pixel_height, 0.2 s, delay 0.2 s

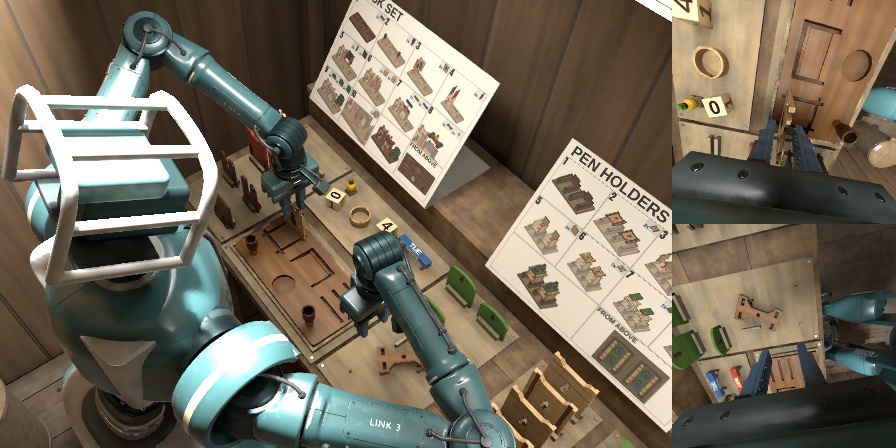R 58 1032 559, 0 100 0, -78 0 -63, 36. L -96 1097 866, 0 100 1, -81 1 -58, 24. Base. Camera 1191, 0 80 60, 100 1 0

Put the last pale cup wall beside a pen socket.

R371321159 L290175142 B500500500
